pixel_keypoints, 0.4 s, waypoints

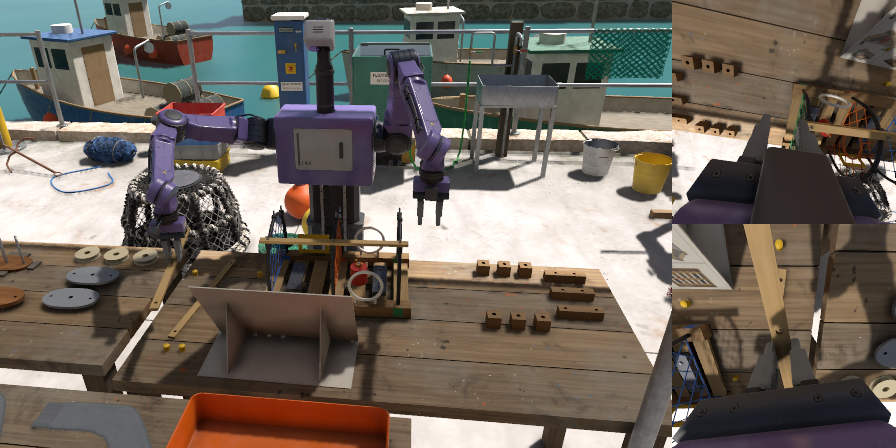R -484 97 1611, 2 89 46, -100 5 -4, 21. L 258 -12 1494, 2 89 46, -99 -4 13, 38. Base. Camera 1033, -2 -89 -46

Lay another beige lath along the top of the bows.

R347443480357497481351499480 L594432500 B500500500
